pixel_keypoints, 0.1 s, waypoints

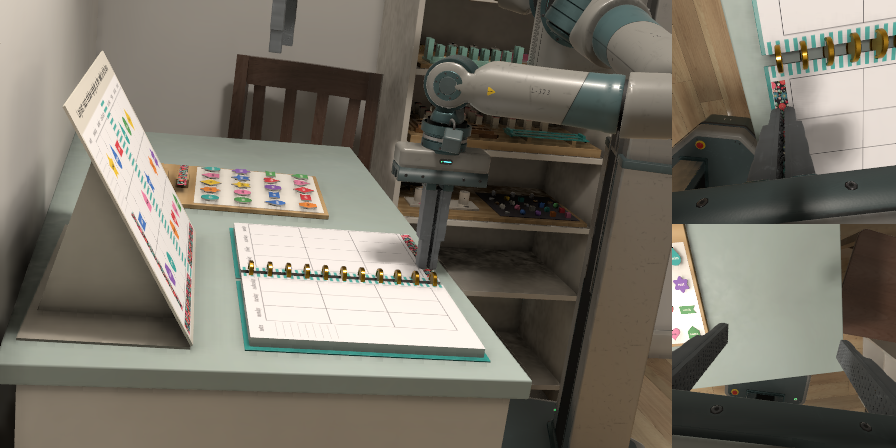R -110 -364 2056, -11 95 28, 12 -27 96, 128. L 132 51 1481, -11 95 28, -98 -7 -17, 3. Base. Camera 478, 11 -95 -28

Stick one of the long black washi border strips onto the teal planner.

R451143500 L602428498580547498599549498 B500500499
